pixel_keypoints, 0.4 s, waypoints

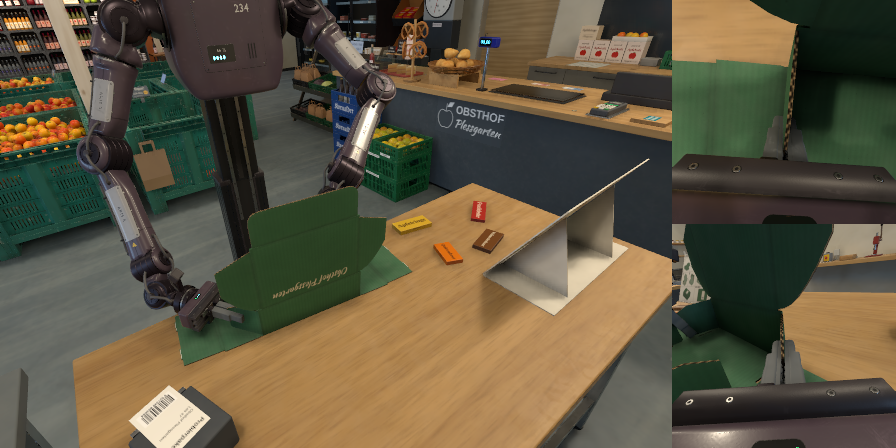R -218 208 811, 95 20 -24, -31 54 -78, 2. L 27 135 968, 20 95 24, -88 28 -38, 2. Base. Camera 1427, -5 -85 -53

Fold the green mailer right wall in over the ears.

R359615501408626509399645491 L500512506507575506511573503 B500500500
